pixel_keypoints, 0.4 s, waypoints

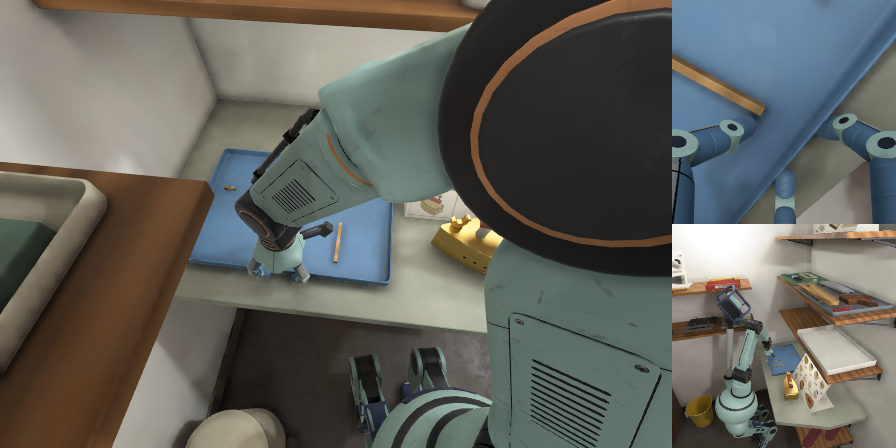R -112 88 616, -11 46 88, -13 87 -47, 53, tips 0 -34 146, 30 19 147, -30 18 147. Base. Head -7 59. Camera 597, 0 -52 -86

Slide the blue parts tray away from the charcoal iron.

R446493545455501538449544557t500501500i500497500m500498500
